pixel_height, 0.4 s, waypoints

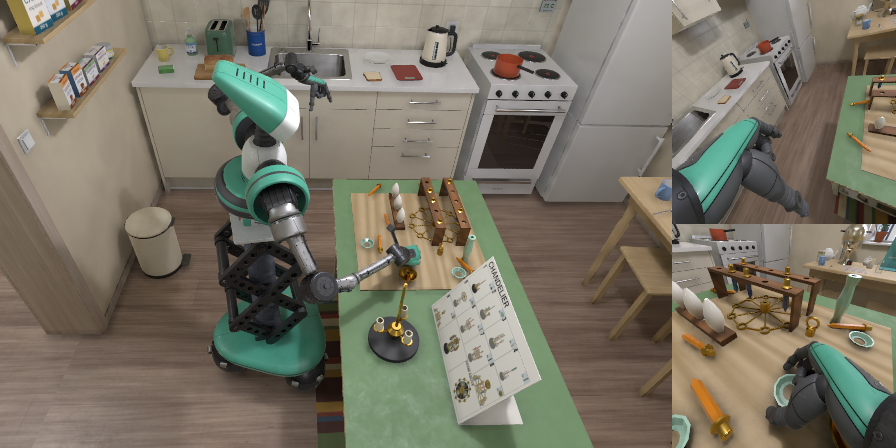R 308 1256 1189, -19 84 51, 94 1 34, 41, tips 15 9 124, 15 85 126, 6 44 75, -10 40 66, -22 39 60. L -30 897 1721, 19 97 -18, -69 -1 -73, 71, tips 15 12 123, 15 -104 124, 6 -44 74, -10 -40 66, -21 -39 59. Base. Camera 1278, 3 68 73, 100 -4 0

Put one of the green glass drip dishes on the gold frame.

R403257023488477495501t500500500i500500500m500500500r500500500l500500500 L320103381500500500501t500500500i500498500m500500500r500500500l500500500 B500500500
